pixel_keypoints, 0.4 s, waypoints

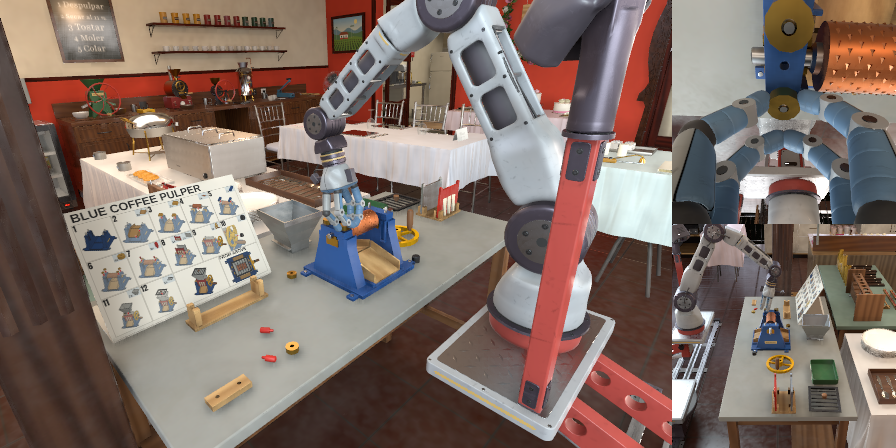R 30 -1 977, 23 95 21, 66 -30 69, 19, tips 19 -17 146, 18 18 146, -18 4 142, -18 -6 142. Base. Camera 550, -3 -92 -38

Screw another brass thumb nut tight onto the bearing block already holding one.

R502428500508500503515496490t500529485i500460477m500473482r500526484 B500500500
